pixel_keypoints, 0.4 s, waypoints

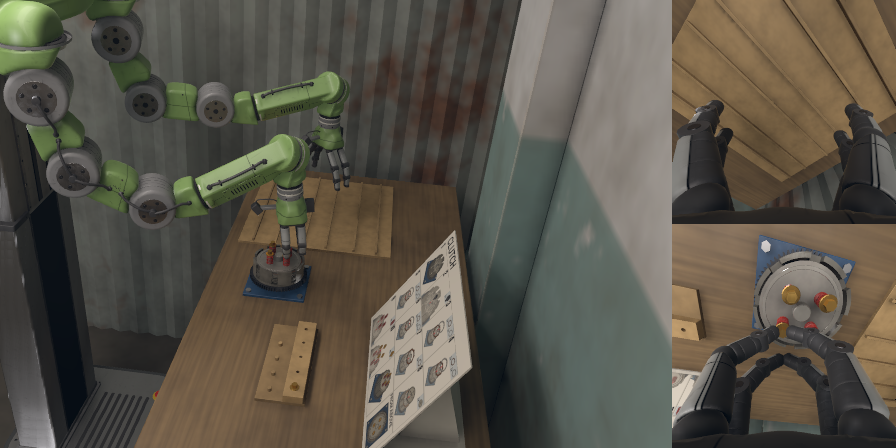R -100 62 1589, 2 85 53, -15 -52 84, 6, tips 19 -12 146, 18 10 146, -18 5 146, -18 -7 145. L -31 -141 1897, -8 86 51, -64 -44 63, 126, tips 18 76 146, 18 -76 146, -18 -71 147, -18 72 147. Base. Camera 975, 8 -86 -51

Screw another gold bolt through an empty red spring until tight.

R453474498453545495458540490t500508497i500487495m500489495r500511495 L491366500473410500505440500t500500500i500499499m500500500r500500500 B500500500
